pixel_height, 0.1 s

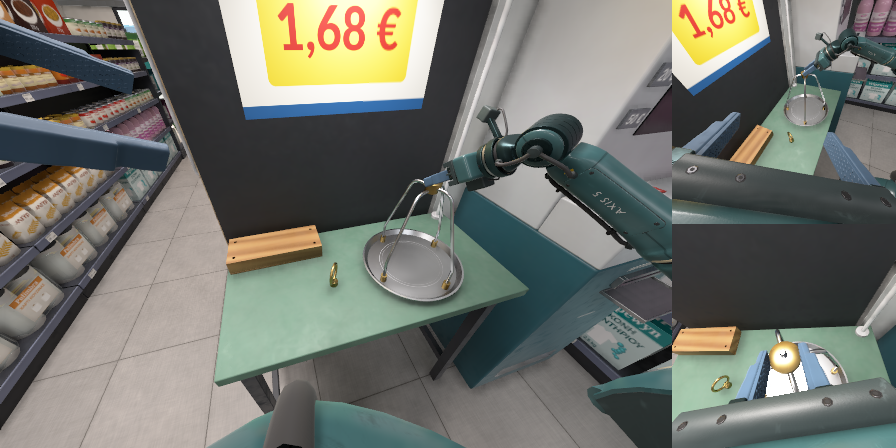R 236 237 478, -36 63 68, 88 0 47, 38. L -173 40 205, 60 45 66, 57 34 -75, 110. Base. Camera 527, 0 61 79, 100 0 0

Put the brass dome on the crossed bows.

R436179288500500500518 L128111487 B500500500
